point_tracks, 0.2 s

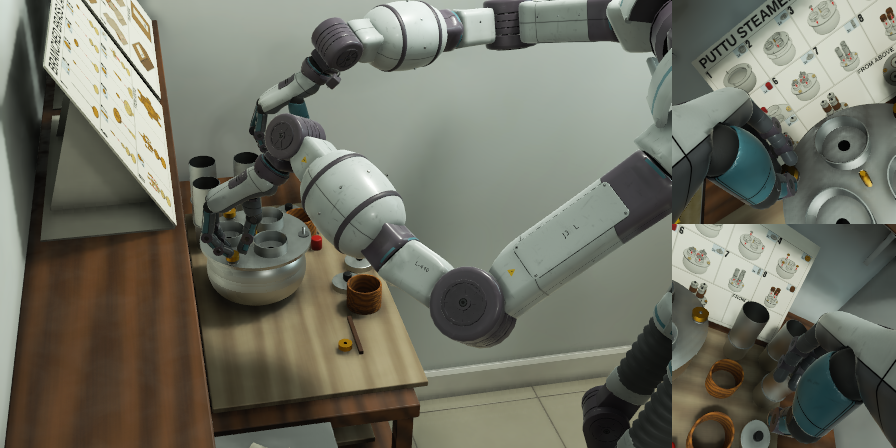R -113 -162 2131, 0 86 52, -100 -3 5, 32, tips 21 31 153, 34 84 155, 9 84 154. L -189 40 1880, -1 86 51, 99 -7 13, 8, tips 22 -43 153, 34 -73 155, 9 -69 152. Base. Camera 1174, 1 -85 -52
0: (279.2, 93.5, 2.069)
1: (293.4, 146.4, 2.130)
2: (268.7, 145.8, 2.133)
3: (0.021, 0.031, 0.153)
4: (0.034, 0.084, 0.155)
5: (0.009, 0.084, 0.154)
10: (230.0, 187.6, 1.818)
11: (240.5, 243.8, 1.881)
12: (225.6, 244.9, 1.878)
13: (0.022, -0.043, 0.153)
14: (0.034, -0.073, 0.155)
15: (0.009, -0.069, 0.152)
base: (0.000, 0.000, 0.000)

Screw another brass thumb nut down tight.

0: (278.7, 93.7, 2.067)
1: (293.0, 146.6, 2.128)
2: (268.3, 146.0, 2.130)
10: (229.7, 191.6, 1.816)
11: (240.4, 249.7, 1.873)
12: (225.9, 246.6, 1.882)
15: (0.009, -0.074, 0.155)
